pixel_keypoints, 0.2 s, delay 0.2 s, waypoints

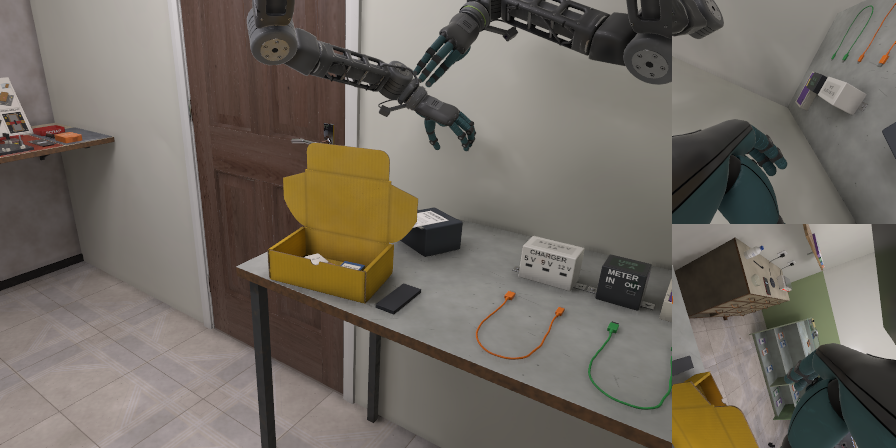R 200 -303 1061, -57 70 42, -30 30 -90, 96, tips 15 -12 123, 21 106 124, 4 106 125, -13 107 122. L 298 -203 1318, 43 71 55, -72 -9 69, 72, tips 15 -3 125, 21 -90 126, 4 -91 125, -13 -91 122. Base. Camera 539, 0 -93 -37

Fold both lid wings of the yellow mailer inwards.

R633207500598280500591284500r500500500 L599323499597382502630381498t500501500m500499500r500499500 B538594421
